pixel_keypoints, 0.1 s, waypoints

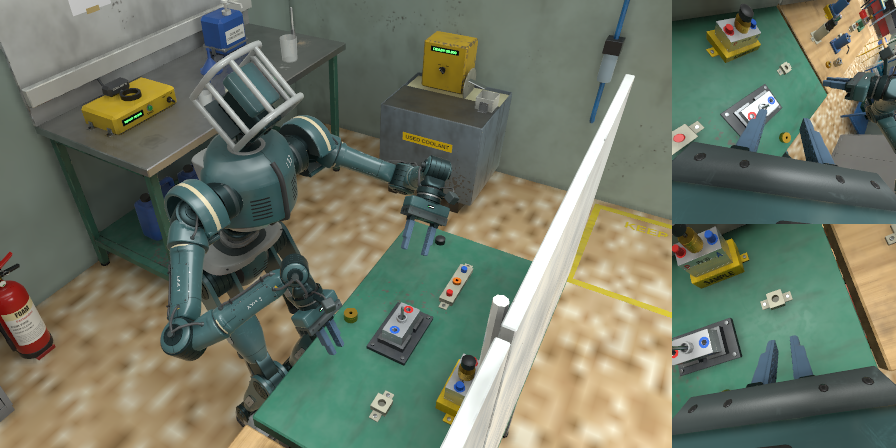R -3 280 1264, 42 86 30, -61 51 -60, 18. L 199 59 1376, -28 95 -11, -91 -30 -30, 47. Base. Camera 2007, -3 -78 -63

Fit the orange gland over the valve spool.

L592474512573540517595545521 B500500500
